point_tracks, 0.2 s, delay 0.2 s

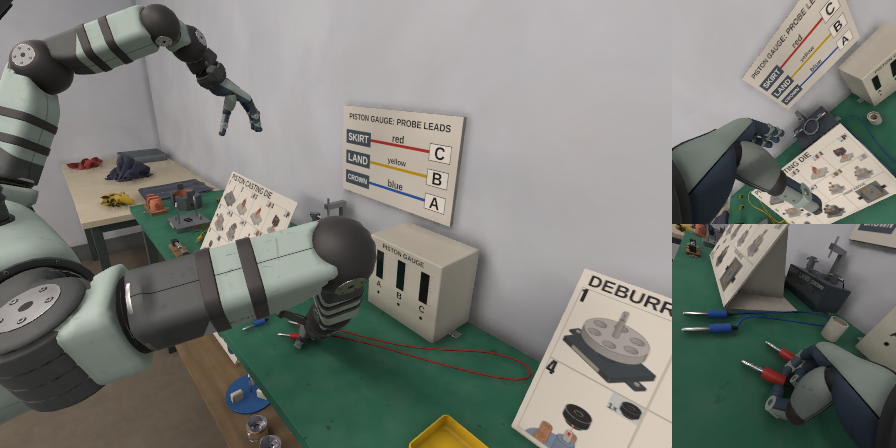R -84 269 856, -45 78 44, 26 -36 90, 5, tips 14 26 90, 15 51 92, 5 37 63, -9 34 55. L -223 -222 865, 0 93 37, -68 27 -68, 81, tips 13 10 103, 18 -89 104, 3 -89 105, -11 -90 102. Base. Camera 570, 0 -93 -38
0: (321.5, 303.6, 0.804)
1: (297.2, 342.0, 0.845)
2: (300.8, 335.3, 0.867)
3: (0.014, 0.026, 0.090)
4: (0.015, 0.051, 0.092)
5: (0.005, 0.037, 0.063)
6: (-0.009, 0.034, 0.055)
10: (235.1, 73.5, 0.820)
11: (221.1, 130.7, 0.831)
12: (257.6, 126.5, 0.899)
13: (0.013, 0.010, 0.103)
14: (0.018, -0.089, 0.104)
15: (0.003, -0.089, 0.105)
16: (-0.011, -0.090, 0.102)
base: (0.000, 0.000, 0.000)

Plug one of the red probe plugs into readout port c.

0: (321.5, 304.3, 0.804)
1: (297.5, 342.1, 0.848)
2: (300.4, 336.6, 0.866)
3: (0.017, 0.043, 0.081)
4: (0.019, 0.034, 0.081)
5: (0.005, 0.037, 0.060)
6: (-0.009, 0.034, 0.052)
10: (235.3, 73.5, 0.820)
11: (221.3, 130.7, 0.831)
12: (257.8, 126.5, 0.899)
